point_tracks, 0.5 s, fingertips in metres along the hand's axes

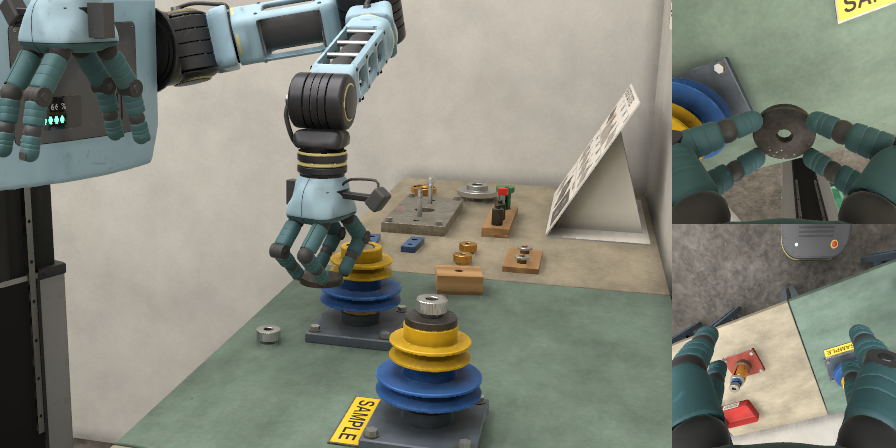R -244 -82 889, -1 97 24, 57 -19 80, 112, tips 19 -66 131, 19 66 131, -19 66 131, -19 -66 131. L -18 71 1164, -1 98 22, -55 18 -81, 32, tips 19 24 111, 19 -24 111, -19 -24 111, -19 24 111. Base. Camera 1302, 1 -97 -23
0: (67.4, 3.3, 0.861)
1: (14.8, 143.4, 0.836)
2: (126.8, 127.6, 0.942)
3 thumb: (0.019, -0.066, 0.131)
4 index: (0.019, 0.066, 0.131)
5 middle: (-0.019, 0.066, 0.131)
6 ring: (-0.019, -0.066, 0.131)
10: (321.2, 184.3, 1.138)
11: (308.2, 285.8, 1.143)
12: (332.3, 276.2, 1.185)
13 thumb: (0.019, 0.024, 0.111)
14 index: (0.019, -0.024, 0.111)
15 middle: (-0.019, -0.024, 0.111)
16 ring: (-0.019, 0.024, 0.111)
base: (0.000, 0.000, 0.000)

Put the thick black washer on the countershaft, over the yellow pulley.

0: (67.8, 3.0, 0.861)
1: (15.1, 142.9, 0.837)
2: (127.0, 127.4, 0.942)
10: (359.8, 126.5, 1.222)
11: (346.9, 219.2, 1.239)
12: (369.2, 215.7, 1.261)
13 thumb: (0.019, 0.018, 0.109)
14 index: (0.019, -0.015, 0.107)
15 middle: (-0.019, -0.014, 0.107)
16 ring: (-0.019, 0.014, 0.107)
